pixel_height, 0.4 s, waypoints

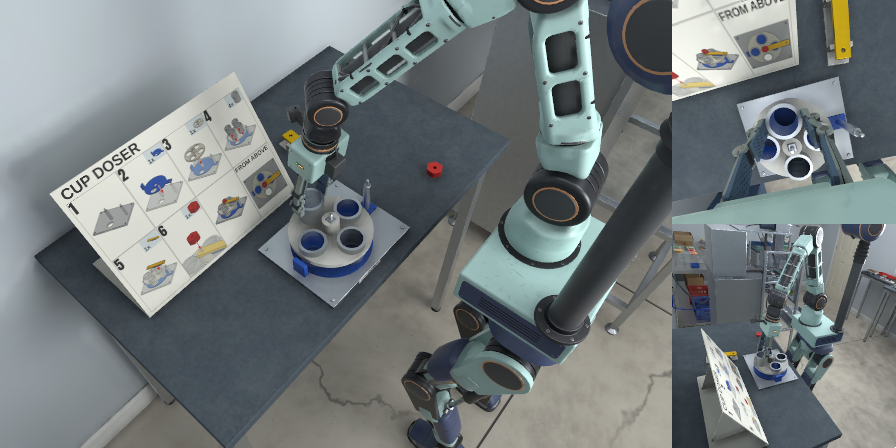R -53 836 682, -13 99 11, 65 0 76, 57. Base. Camera 959, 0 81 59, 100 0 0

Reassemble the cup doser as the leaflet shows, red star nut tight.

R310198117500500500491
